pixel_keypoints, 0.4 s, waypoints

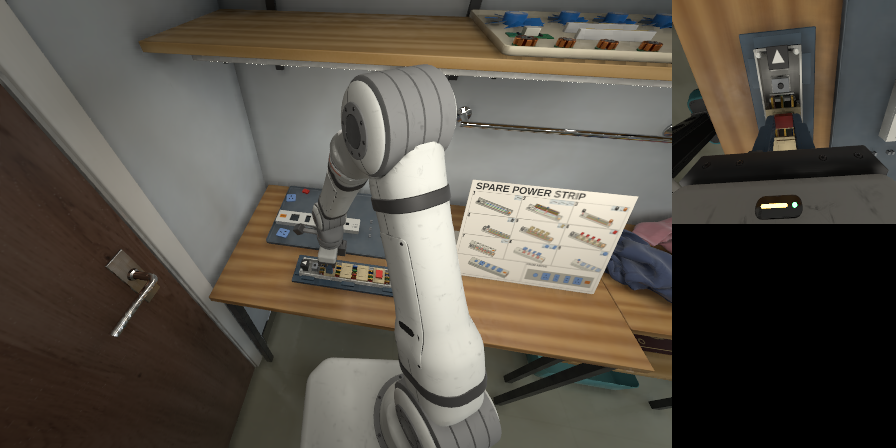R -16 127 793, 0 67 74, 16 -73 66, 25. Base. Camera 726, 0 -67 -74

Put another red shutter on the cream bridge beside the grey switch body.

R493524501492572495495548507
